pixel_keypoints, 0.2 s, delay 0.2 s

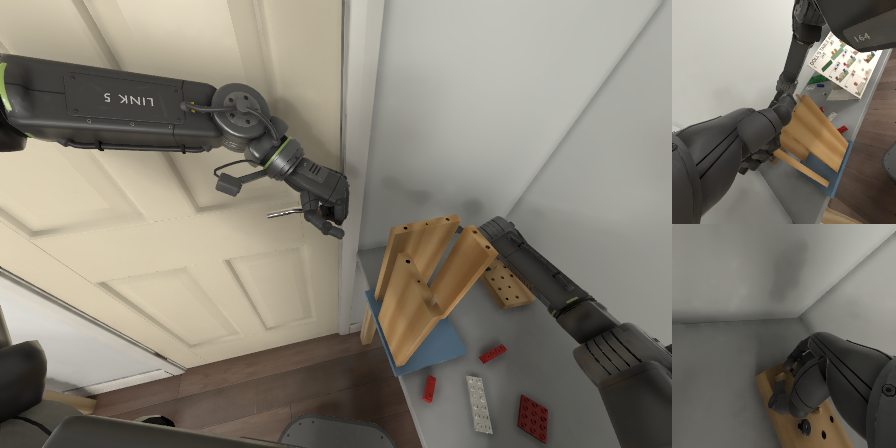R 430 91 745, 0 68 73, 73 -50 47, 10, tips 14 24 91, 14 56 92, 6 36 62, -9 33 56, -18 33 50. L -3 6 394, 19 71 68, -94 -7 34, 0, tips 61 -72 58, 17 -35 53, 4 -34 53, -8 -31 49, -18 -31 46. Base. Camera 1399, 0 -68 -73

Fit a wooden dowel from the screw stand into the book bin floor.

R656505505636547508639542502t500500500i500499500m500500500r500501499l500500500 L479407500t500501501m500500500r500500500l500500500 B500500500
